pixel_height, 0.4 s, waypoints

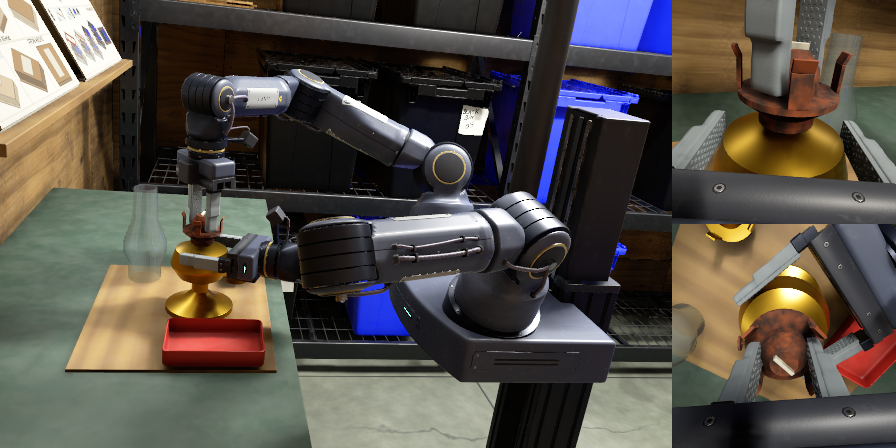R -198 383 1072, 0 100 0, 72 0 -69, 38. L -203 438 1073, -98 3 20, 20 0 98, 99. Camera 561, 3 32 95, 99 -11 0

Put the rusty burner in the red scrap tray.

R203218182500500500550 L198248123500500500490
